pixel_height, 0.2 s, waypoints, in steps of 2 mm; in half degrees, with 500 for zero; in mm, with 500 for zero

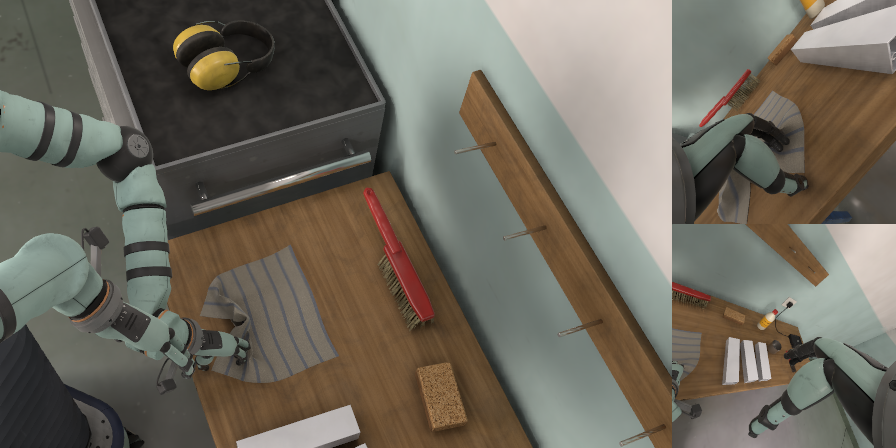R -162 1030 392, 0 100 0, 92 0 -38, 81, tips 13 -10 103, 18 89 104, 3 90 105. L -101 1412 519, 1 100 0, -96 1 -28, 45, tips 12 -9 104, 18 -68 105, 3 -67 105. Camera 2244, 6 87 50, 100 -7 0

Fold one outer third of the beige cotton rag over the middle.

R153350607 L224361415500500500481t501493500i500505500m500504500
